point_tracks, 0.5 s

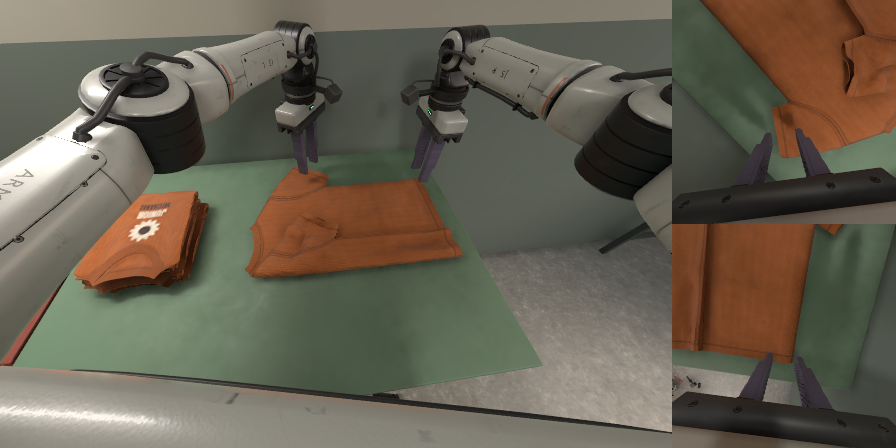R 217 -138 602, 0 62 78, -13 -78 61, 40. L -73 -161 620, 0 62 79, -43 71 -56, 43. Base. Head 5 52. Camera 1236, 0 -62 -79
0: (435.0, 125.2, 0.507)
1: (423.7, 177.1, 0.583)
2: (415.3, 162.2, 0.620)
10: (302.2, 118.5, 0.526)
11: (301.3, 169.2, 0.603)
12: (313.1, 155.8, 0.638)
base: (0.000, 0.000, 0.000)
head: (0.086, 0.908)

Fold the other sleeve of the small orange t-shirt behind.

0: (434.9, 125.9, 0.508)
1: (423.6, 177.6, 0.584)
2: (415.3, 162.6, 0.621)
10: (302.4, 118.8, 0.526)
11: (301.0, 169.8, 0.602)
12: (313.3, 155.7, 0.639)
head: (0.083, 0.908)
